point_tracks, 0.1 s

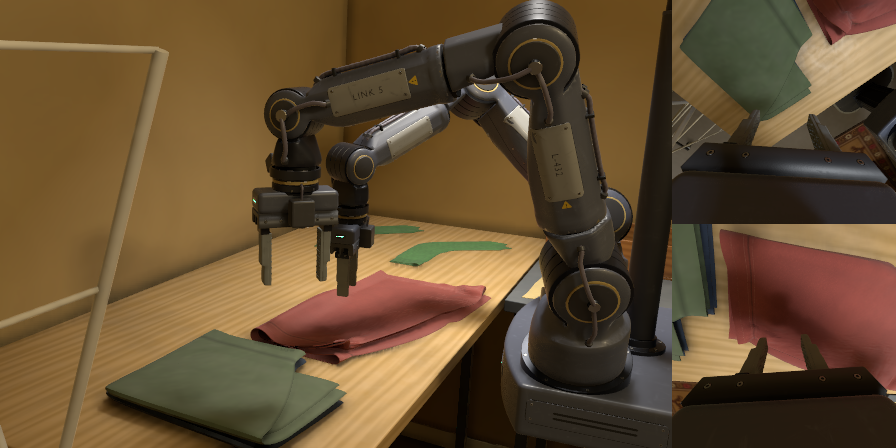R 20 110 1261, -3 96 27, 26 -25 93, 47. L -59 70 970, -2 97 24, 95 -5 30, 68. Base. Camera 507, 3 -97 -23
0: (347.9, 219.9, 1.229)
1: (341.2, 289.5, 1.230)
2: (350.4, 277.2, 1.293)
10: (294.3, 188.6, 0.941)
11: (323.5, 270.2, 0.983)
12: (262.4, 274.7, 0.956)
base: (0.000, 0.000, 0.000)

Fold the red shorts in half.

0: (338.0, 228.0, 1.218)
1: (330.1, 298.1, 1.219)
2: (342.7, 285.6, 1.280)
10: (294.2, 188.6, 0.941)
11: (323.4, 270.3, 0.983)
12: (262.4, 274.8, 0.956)
